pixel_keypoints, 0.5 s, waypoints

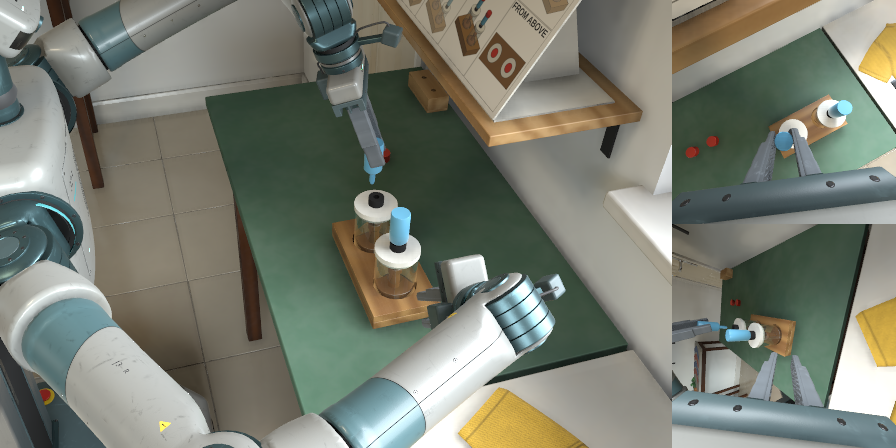R 129 116 1050, -20 8 98, 19 98 -4, 26. L 64 -115 1223, 32 73 61, -6 66 -75, 29. Base. Camera 1720, 1 -75 -66

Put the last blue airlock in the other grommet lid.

R624629500 L520313489543413497543401480 B500500500
